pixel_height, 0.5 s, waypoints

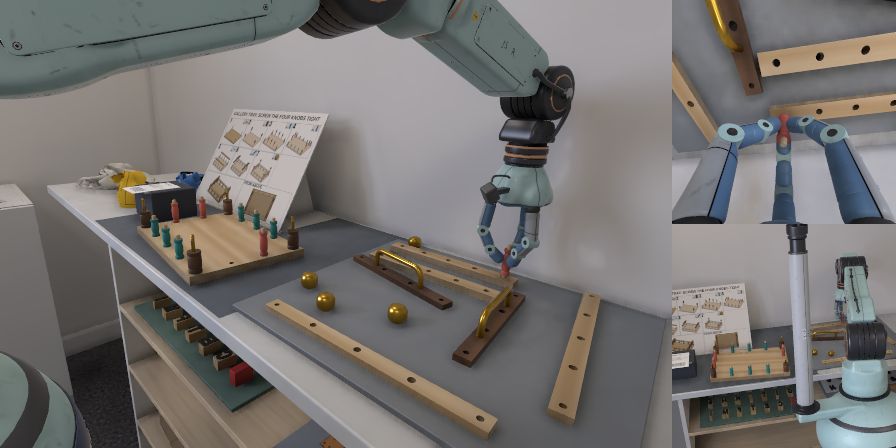R 288 226 582, 0 100 0, -16 0 99, 9, tips 0 -13 146, 11 6 146, -11 6 146. Base. Camera 284, 1 30 96, 100 -3 0

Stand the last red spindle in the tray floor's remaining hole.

R506225108500500500491t500510495i487493492m513493493 B500500500
